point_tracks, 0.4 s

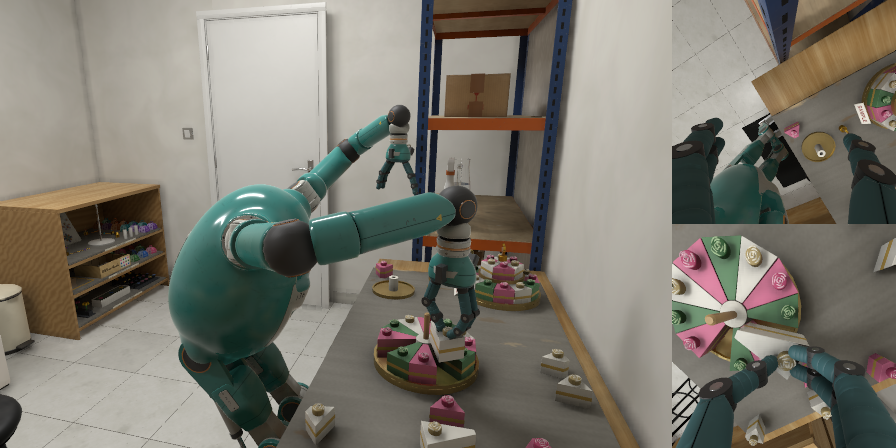R 213 195 827, 0 97 24, 71 17 -68, 11, tips 0 -15 145, 12 13 146, -12 14 146. L 208 -124 1472, 1 97 26, 68 18 -71, 126, tips 0 75 145, 12 -74 147, -12 -74 147. Base. Camera 541, -1 -97 -25
0: (450.9, 265.9, 0.797)
1: (439.7, 323.0, 0.837)
2: (454.1, 328.4, 0.816)
3: (0.000, -0.015, 0.145)
4: (0.012, 0.013, 0.146)
5: (-0.012, 0.014, 0.146)
10: (397.3, 150.7, 1.441)
11: (413.9, 189.2, 1.420)
12: (380.0, 183.9, 1.523)
13: (0.000, 0.075, 0.145)
14: (0.012, -0.074, 0.147)
15: (-0.012, -0.074, 0.147)
base: (0.000, 0.000, 0.000)

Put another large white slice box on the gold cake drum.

0: (451.4, 269.3, 0.800)
1: (443.1, 327.1, 0.836)
2: (452.4, 330.6, 0.822)
3: (0.000, -0.008, 0.143)
4: (0.012, 0.009, 0.144)
5: (-0.012, 0.007, 0.144)
10: (397.3, 150.6, 1.441)
11: (413.8, 189.2, 1.420)
12: (380.0, 183.9, 1.523)
